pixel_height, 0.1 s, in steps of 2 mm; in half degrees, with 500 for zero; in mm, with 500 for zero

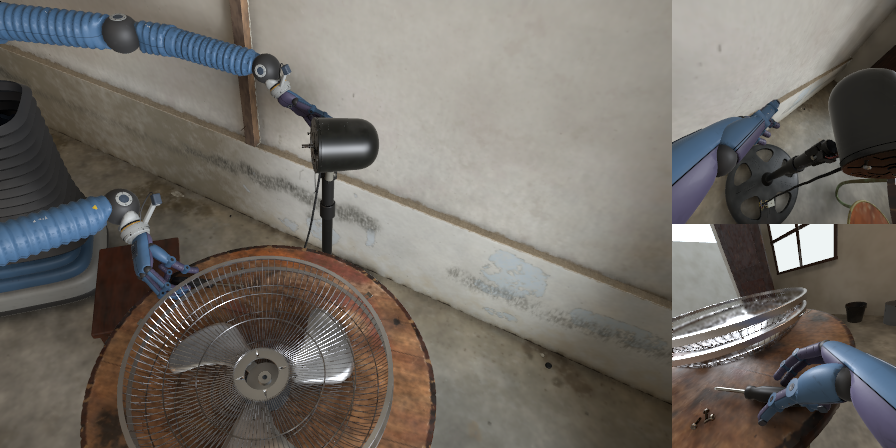R -309 921 673, 81 58 -11, -14 1 -99, 44, tips 14 13 144, 23 71 142, 6 72 142, -9 32 71. L -55 853 1152, 15 49 -86, -80 -45 -40, 5, tips 62 -120 84, 26 -137 132, -5 -143 138, -21 -132 135. Camera 1616, 3 73 68, 100 -5 0

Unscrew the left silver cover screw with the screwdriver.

R186272358500500500494t500504500i501496500m500496500r500500499 L303137381500500500501t500499500m500500500r500499500
